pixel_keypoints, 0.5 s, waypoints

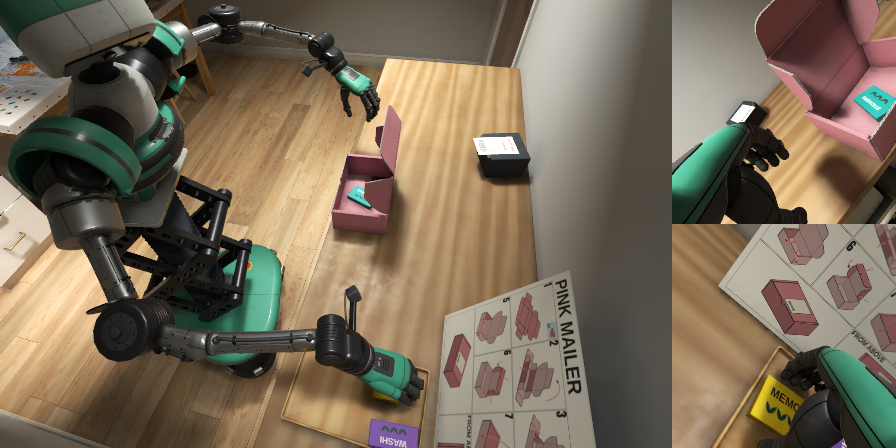R 106 311 727, 4 62 78, 98 13 -16, 72, tips 15 3 125, 21 90 126, 4 90 125, -12 91 122, -27 91 109. L 70 -330 1085, 19 67 72, -80 -32 51, 57, tips 15 -11 124, 21 -83 125, 4 -83 126, -12 -83 121, -27 -85 109. Base. Camera 1591, -6 -61 -79

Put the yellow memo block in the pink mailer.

R555699504531721503571734504t500504500i500496500m500495500r500495500l499495501 L516279500511333502534339498t500500500i500500500m500500500r500500500l500501500 B500500500
